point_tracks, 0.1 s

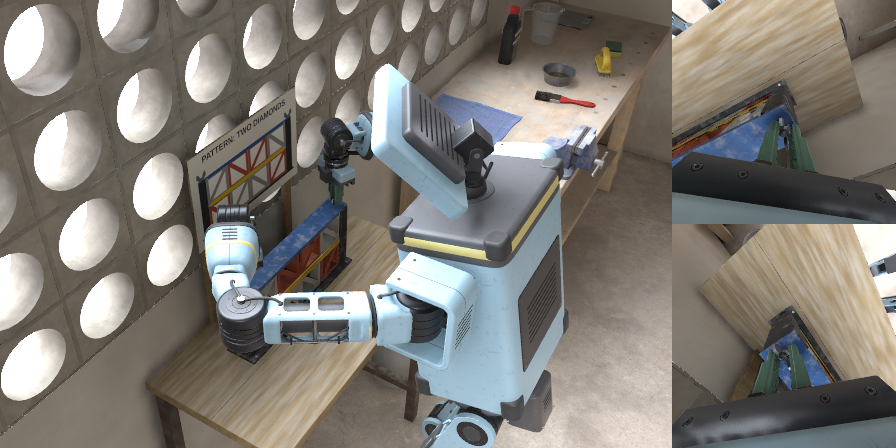R 0 -70 2066, -1 78 62, 58 51 -64, 15. L -230 154 1781, -1 79 62, -95 17 -24, 15. Base. Camera 1453, 1 -78 -62
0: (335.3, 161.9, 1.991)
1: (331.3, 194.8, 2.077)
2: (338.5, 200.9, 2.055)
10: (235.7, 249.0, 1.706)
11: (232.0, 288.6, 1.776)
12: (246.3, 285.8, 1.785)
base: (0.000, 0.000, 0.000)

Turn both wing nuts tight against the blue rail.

0: (335.3, 161.9, 1.991)
1: (327.6, 191.7, 2.088)
2: (342.3, 204.1, 2.044)
10: (235.7, 249.0, 1.706)
11: (224.5, 290.1, 1.772)
12: (253.6, 284.4, 1.789)
